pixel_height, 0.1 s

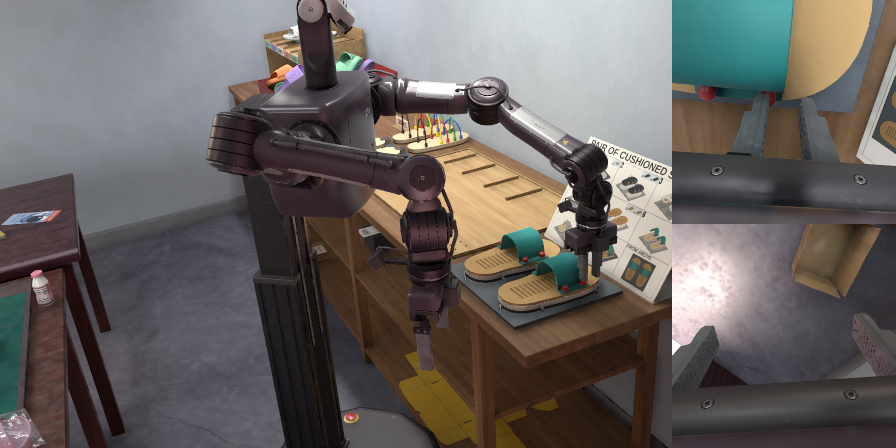R 77 688 982, 0 100 0, 33 0 94, 110. L 488 882 1463, 0 100 0, 94 0 35, 24. Base. Camera 953, -5 42 91, 99 13 0

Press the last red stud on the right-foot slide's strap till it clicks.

R434340265 L589275062500500500500 B500500500
